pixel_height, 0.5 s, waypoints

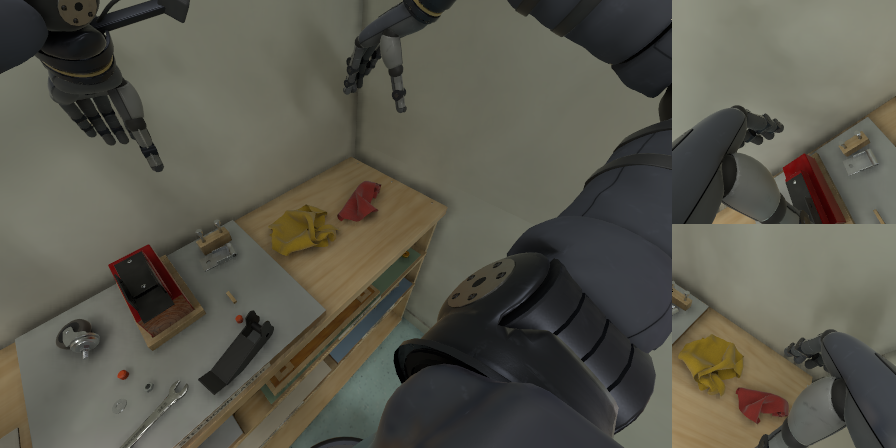R 66 181 495, 0 100 0, -69 0 72, 96, tips 15 -12 123, 21 106 124, 4 106 125, -13 107 122, -28 104 102. L -287 208 365, 0 100 0, 69 0 -72, 96, tips 15 12 123, 21 -106 124, 4 -106 125, -13 -107 122, -28 -104 102. Base. Head -44 45. Camera 614, 0 71 70, 100 0 0

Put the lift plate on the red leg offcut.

R374094434500500500500 L142146407500500500500 B500500516
